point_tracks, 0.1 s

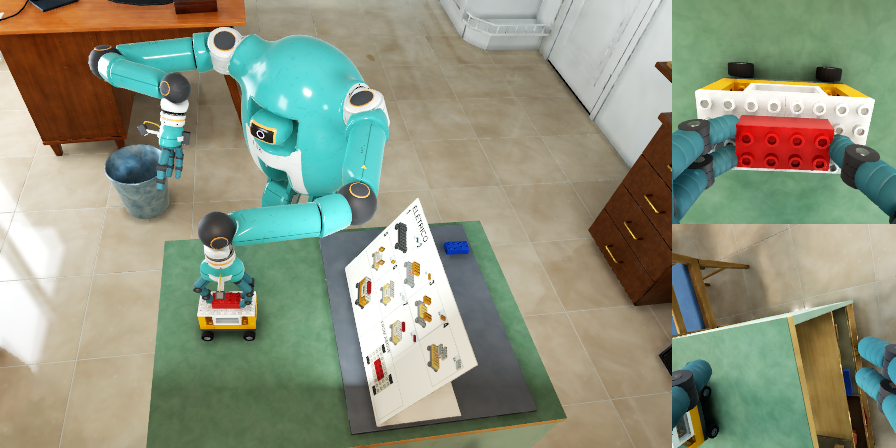R -440 -118 1317, -21 91 36, -2 -37 93, 99, tips 0 -59 146, 12 58 147, -12 58 147. L -249 169 1146, -8 67 74, -100 -2 -9, 57, tips 0 37 145, 12 -37 146, -12 -37 146. Base. Camera 1964, 8 -66 -75
0: (170.4, 132.9, 1.273)
1: (159.4, 184.6, 1.261)
2: (172.9, 171.3, 1.372)
3: (0.000, -0.059, 0.146)
4: (0.012, 0.058, 0.147)
5: (-0.012, 0.058, 0.147)
10: (220.9, 265.2, 1.057)
11: (208.1, 297.1, 1.142)
12: (242.6, 297.3, 1.149)
13: (0.000, 0.037, 0.145)
14: (0.012, -0.037, 0.146)
15: (-0.012, -0.037, 0.146)
base: (0.000, 0.000, 0.000)

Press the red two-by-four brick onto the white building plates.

0: (170.3, 132.7, 1.272)
1: (159.2, 184.5, 1.260)
2: (172.7, 171.1, 1.371)
10: (221.2, 265.4, 1.057)
11: (211.7, 297.3, 1.143)
12: (239.5, 297.4, 1.149)
13: (0.000, 0.007, 0.136)
14: (0.012, -0.012, 0.141)
15: (-0.012, -0.013, 0.140)
